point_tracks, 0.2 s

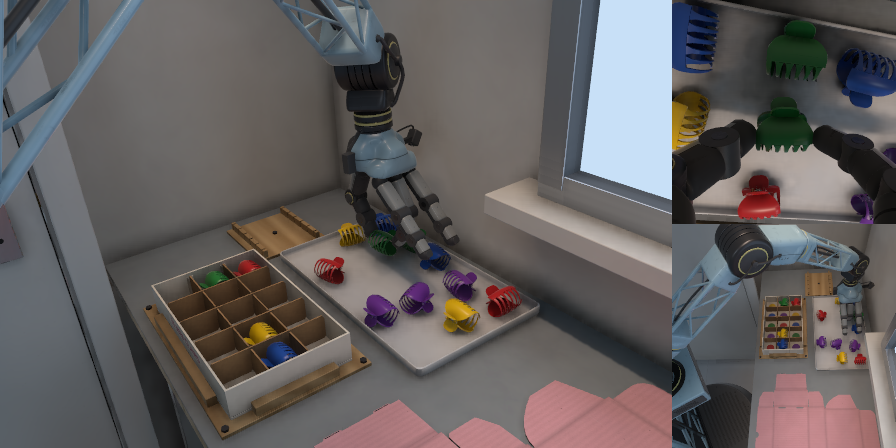R 80 11 985, 12 91 40, 62 25 -74, 43, tips 0 -34 176, 30 122 160, 0 33 178, -30 123 159. Base. Camera 527, -8 -89 -46
0: (376.3, 161.4, 0.937)
1: (370.3, 224.6, 1.008)
2: (395.9, 234.1, 0.962)
3: (0.000, -0.034, 0.176)
4: (0.030, 0.122, 0.160)
5: (0.000, 0.033, 0.178)
6: (-0.030, 0.123, 0.159)
base: (0.000, 0.000, 0.000)

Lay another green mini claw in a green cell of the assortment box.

0: (369.5, 143.0, 0.914)
1: (363.2, 210.0, 0.982)
2: (391.6, 216.4, 0.943)
3: (0.000, -0.032, 0.175)
4: (0.030, 0.121, 0.160)
5: (0.000, 0.031, 0.177)
6: (-0.030, 0.122, 0.159)
